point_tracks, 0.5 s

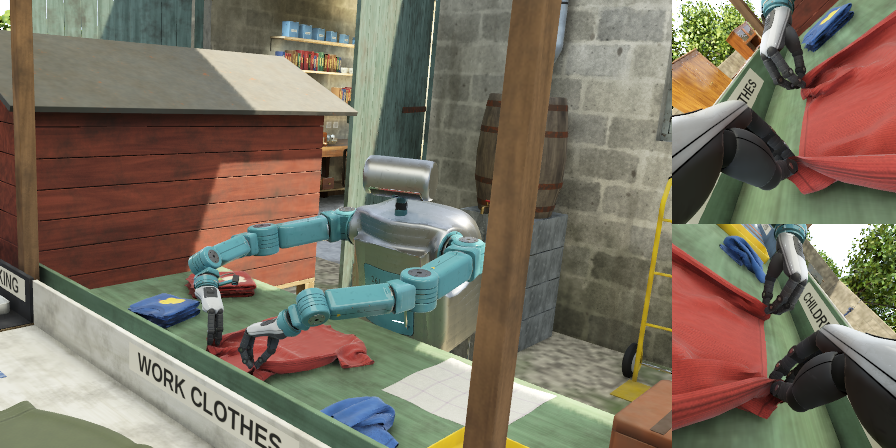R -314 298 1756, -1 100 0, 28 1 -96, 0, tips 16 44 122, 23 55 125, 4 53 124. L -193 333 1632, -26 93 26, 91 32 -25, 0, tips 14 -42 122, 17 -55 125, 4 -53 124. Base. Camera 718, 6 -98 -20
0: (213.5, 292.2, 1.756)
1: (212.7, 338.1, 1.766)
2: (213.5, 339.4, 1.747)
3: (0.016, 0.044, 0.122)
4: (0.023, 0.055, 0.125)
5: (0.004, 0.053, 0.124)
10: (266.0, 317.3, 1.601)
11: (258.0, 363.7, 1.630)
12: (250.6, 360.6, 1.635)
13: (0.014, -0.042, 0.122)
14: (0.017, -0.055, 0.125)
15: (0.004, -0.053, 0.124)
base: (0.000, 0.000, 0.000)

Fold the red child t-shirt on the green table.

0: (216.8, 299.6, 1.748)
1: (215.9, 345.7, 1.758)
2: (216.8, 347.1, 1.739)
3: (0.018, 0.064, 0.113)
4: (0.020, 0.039, 0.117)
5: (0.004, 0.047, 0.121)
10: (261.8, 321.7, 1.615)
11: (253.9, 367.6, 1.644)
12: (246.6, 364.5, 1.649)
13: (0.018, -0.063, 0.113)
14: (0.019, -0.038, 0.117)
15: (0.005, -0.048, 0.122)
